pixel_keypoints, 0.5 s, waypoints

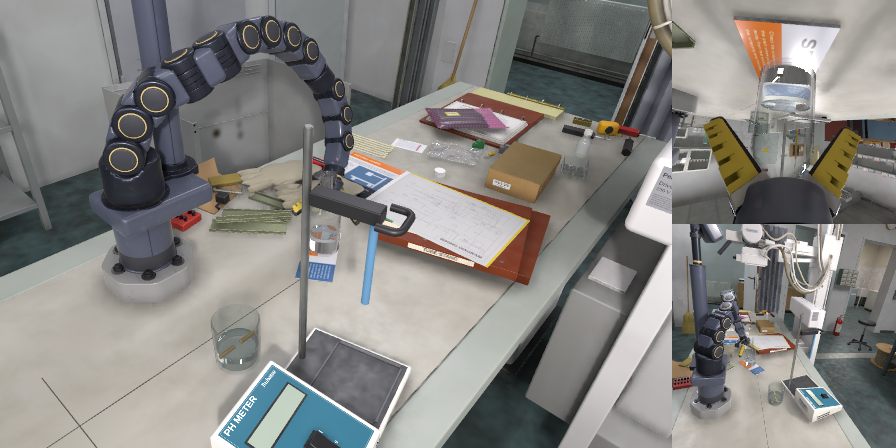R -23 -9 1040, -17 97 -19, 98 15 -11, 88. Camera 656, 6 -82 -57

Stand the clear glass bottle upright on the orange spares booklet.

R503365509468438508521449508
